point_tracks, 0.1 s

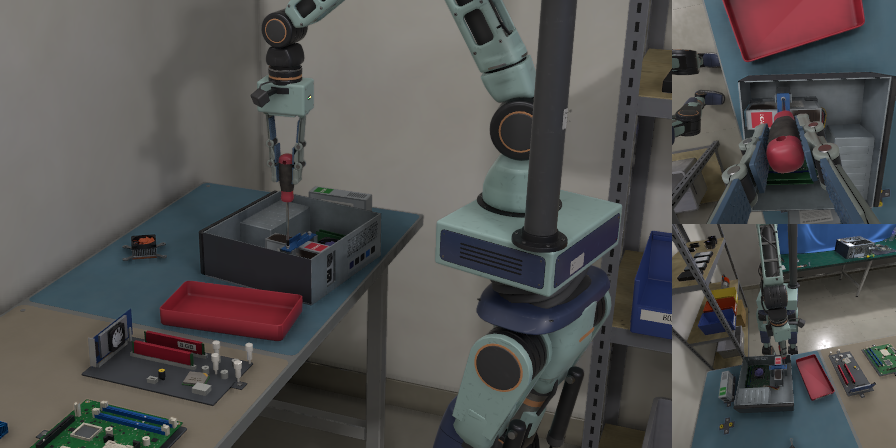R -96 -103 2041, -1 92 38, -95 -12 28, 29. Base. Camera 945, 0 -92 -38
0: (284.8, 110.5, 1.995)
1: (297.3, 171.4, 2.035)
2: (273.8, 168.7, 2.048)
base: (0.000, 0.000, 0.000)

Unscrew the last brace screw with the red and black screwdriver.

0: (284.9, 112.0, 1.997)
1: (295.7, 171.1, 2.045)
2: (275.5, 172.1, 2.039)
